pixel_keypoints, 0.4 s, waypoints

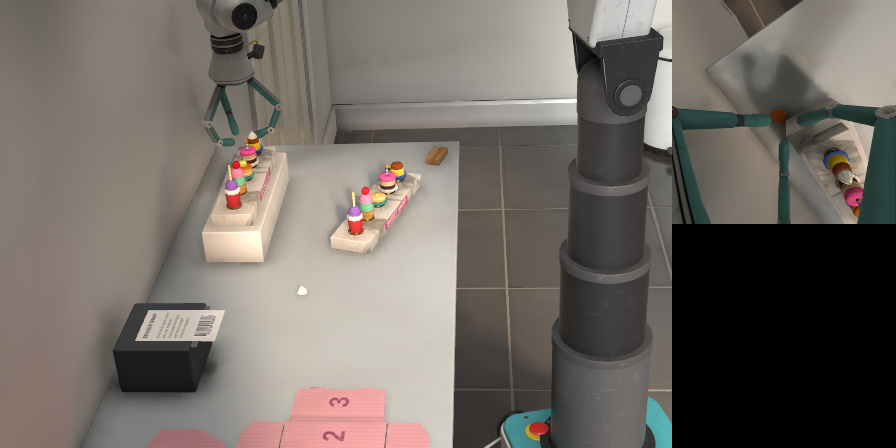R -180 -142 2136, 8 87 49, 41 42 -81, 38, tips 0 -25 167, 22 13 167, -22 13 167. Base. Camera 964, -8 -87 -49

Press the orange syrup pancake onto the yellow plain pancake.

R393339509394414510407433509t500499500i500500500m500500500 B500500500
